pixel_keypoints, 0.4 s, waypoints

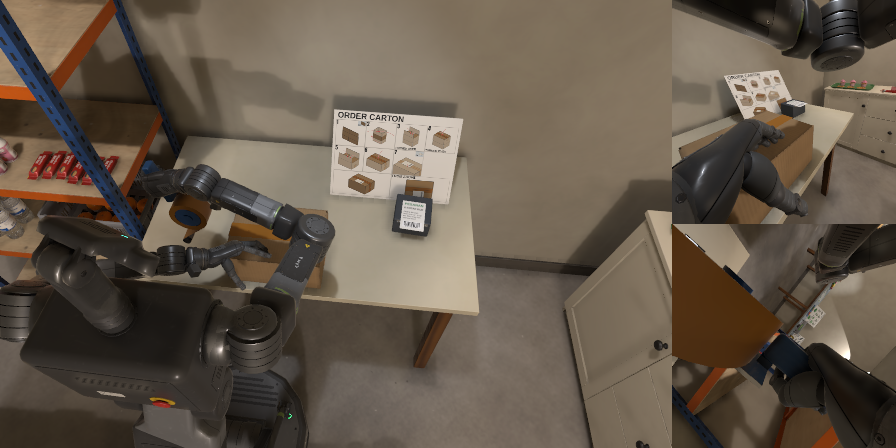R -497 -146 1230, -46 -59 67, -81 58 -5, 0, tips 35 61 104, 20 35 72, 5 33 72, -9 29 69, -21 29 69. L -227 128 1236, 63 59 51, -59 79 -18, 96, tips 15 9 124, 21 -102 125, 4 -102 125, -12 -103 122, -28 -100 104. Base. Camera 2047, 0 -57 -82

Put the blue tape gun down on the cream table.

R345408481349389504342392502t499503499i501510481m500512485r498510477l501510475 L386531500404594500432541501t499519490i500480489m500481490r500482490l500485489 B500500500
